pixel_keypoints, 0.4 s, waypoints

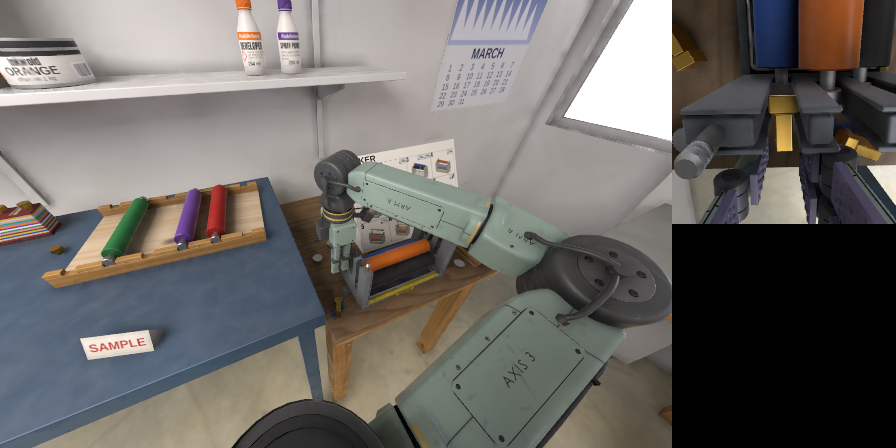R 4 94 573, 0 77 63, 37 59 -72, 22. Base. Head -15 39. Camera 1356, 0 -77 -64

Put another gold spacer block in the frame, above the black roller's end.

R503432371498494392506510387 B500500500
